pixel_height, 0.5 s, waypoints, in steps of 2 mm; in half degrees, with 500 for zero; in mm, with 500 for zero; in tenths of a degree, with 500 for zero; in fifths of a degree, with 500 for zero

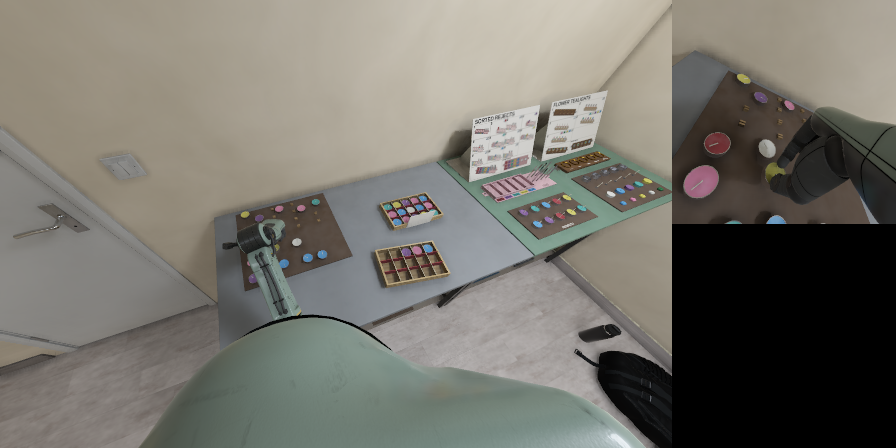R -236 721 464, 0 100 2, 1 -2 100, 4, tips 19 39 149, 21 71 150, 8 53 76, -13 51 68. Base. Head -20 52. Camera 1635, 0 79 62, 100 0 0

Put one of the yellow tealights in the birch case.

R301242464500513501496t501512496i502489496m500500500r500500500 B500500500 E500500
